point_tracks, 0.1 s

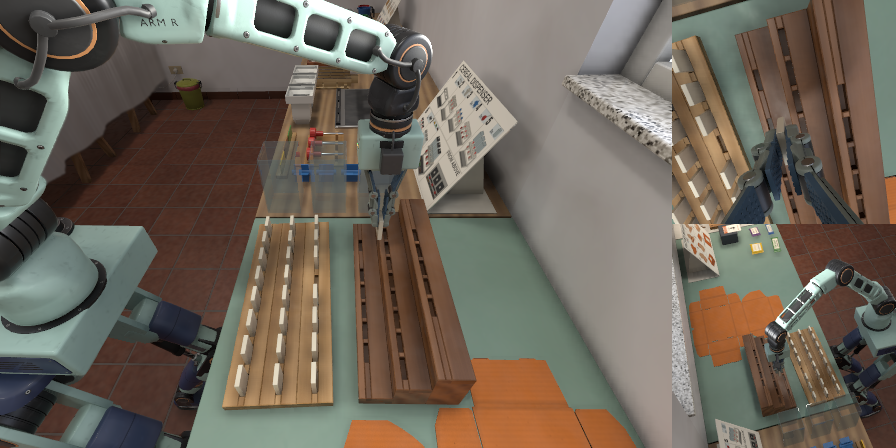R 85 -16 608, 2 73 69, 100 -1 -1, 7. Base. Camera 580, -2 -73 -69
0: (385.2, 160.7, 0.526)
1: (372.4, 214.7, 0.608)
2: (386.3, 214.5, 0.608)
base: (0.000, 0.000, 0.000)

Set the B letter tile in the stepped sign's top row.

0: (411.2, 151.8, 0.528)
1: (397.1, 206.9, 0.610)
2: (407.5, 206.7, 0.610)
